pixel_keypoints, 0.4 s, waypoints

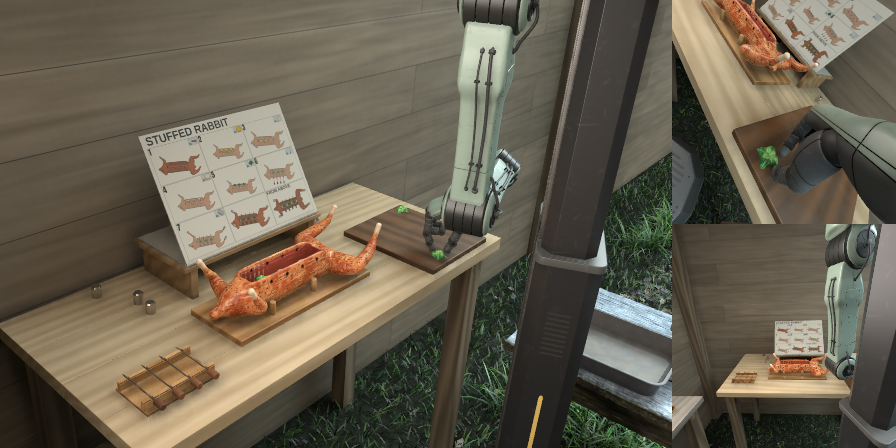R 272 57 1745, -5 89 45, -98 -13 17, 7, tips 20 38 148, 21 75 149, 8 52 85, -13 48 77. Base. Camera 839, 4 -90 -44

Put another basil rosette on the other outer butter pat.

R600483467602547470587547466t499497500i499503500m500501504r500500503 B500500500
